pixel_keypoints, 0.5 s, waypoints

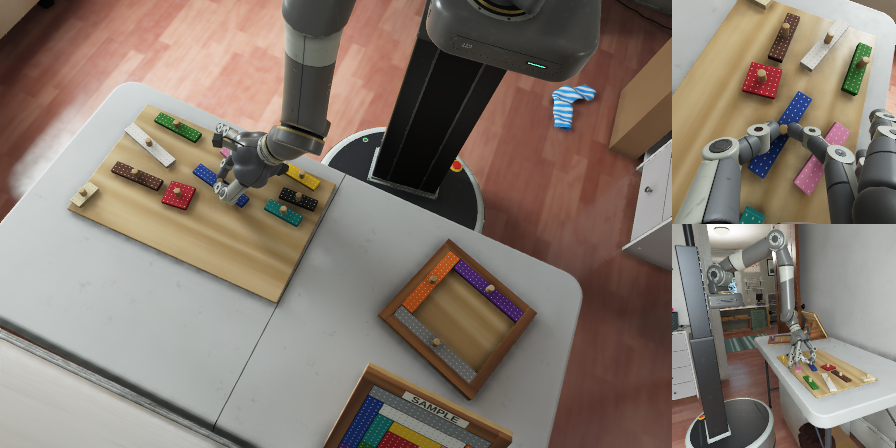R -244 -96 1098, -66 24 71, 9 -91 40, 8, tips 0 -18 175, 30 114 166, 0 14 178, -30 114 165. Camera 1015, 10 -42 -90

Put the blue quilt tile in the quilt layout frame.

R423393459390429464392416461t500506498i500485509m500489496r500485509
